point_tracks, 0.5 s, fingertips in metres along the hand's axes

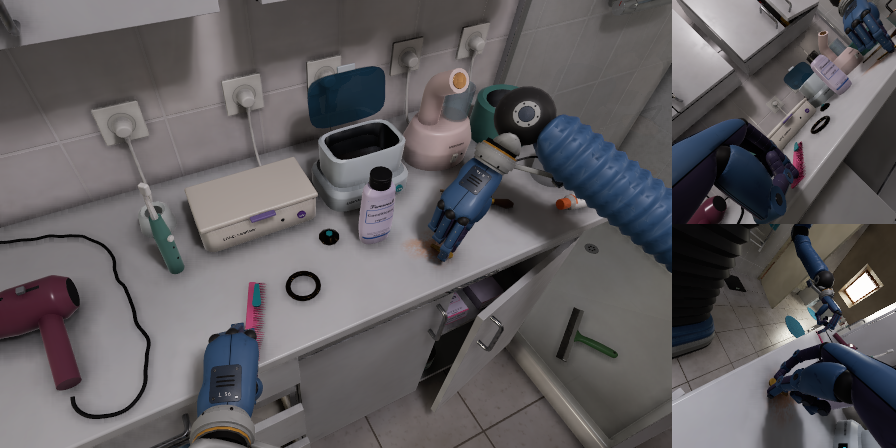R 202 32 759, -10 64 76, -70 49 -51, 0, tips 21 48 143, 23 73 142, 7 34 81, -9 31 71. L -120 182 617, -8 11 99, 8 99 -11, 0, tips 22 -47 90, 15 -42 142, 7 -35 80, -9 -31 70. Camera 599, 1 -67 -74
0: (474.7, 193.4, 0.668)
1: (454.0, 238.3, 0.764)
2: (447.5, 244.1, 0.754)
3 thumb: (0.021, 0.048, 0.143)
4 index: (0.023, 0.073, 0.142)
5 middle: (0.007, 0.034, 0.081)
6 ring: (-0.009, 0.031, 0.071)
10: (238.3, 370.5, 0.498)
11: (251.0, 358.9, 0.616)
12: (250.2, 344.5, 0.618)
13 thumb: (0.022, -0.047, 0.090)
14 index: (0.015, -0.042, 0.142)
15 middle: (0.007, -0.035, 0.080)
16 ring: (-0.009, -0.031, 0.070)

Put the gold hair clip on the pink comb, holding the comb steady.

0: (476.4, 185.7, 0.655)
1: (455.1, 232.3, 0.751)
2: (448.4, 238.2, 0.741)
3 thumb: (0.021, 0.049, 0.142)
4 index: (0.023, 0.072, 0.142)
5 middle: (0.006, 0.034, 0.080)
10: (238.9, 371.0, 0.500)
11: (251.4, 359.8, 0.618)
12: (250.6, 345.4, 0.620)
14 index: (0.015, -0.038, 0.141)
16 ring: (-0.009, -0.031, 0.071)
